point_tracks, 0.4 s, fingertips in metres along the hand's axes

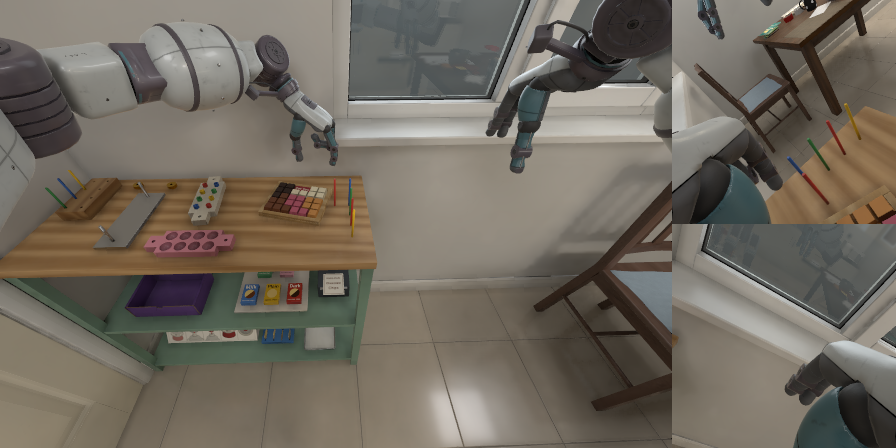R 335 -157 498, 0 71 70, 17 -69 70, 119, tips 21 -14 152, 30 130 154, 6 130 155. L -56 -188 718, -1 72 69, -97 -16 16, 51, tips 21 -9 153, 21 -106 155, 9 -55 90. Base. Camera 519, 0 -71 -70
0: (540.0, 74.7, 0.414)
1: (517.1, 161.8, 0.450)
2: (495.7, 128.1, 0.547)
3 thumb: (0.021, -0.014, 0.152)
4 index: (0.030, 0.130, 0.154)
5 middle: (0.006, 0.130, 0.155)
10: (312.8, 113.4, 0.635)
11: (303.2, 155.2, 0.723)
12: (327.3, 158.1, 0.712)
13 thumb: (0.021, -0.009, 0.153)
14 index: (0.021, -0.106, 0.155)
15 middle: (0.009, -0.055, 0.090)
base: (0.000, 0.000, 0.000)

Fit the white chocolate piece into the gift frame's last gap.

0: (539.8, 74.7, 0.414)
1: (517.0, 161.8, 0.450)
2: (495.6, 128.0, 0.547)
10: (312.0, 109.1, 0.608)
11: (297.9, 152.2, 0.699)
12: (331.6, 156.4, 0.685)
13 thumb: (0.021, 0.008, 0.153)
14 index: (0.021, -0.122, 0.155)
15 middle: (0.009, -0.055, 0.092)
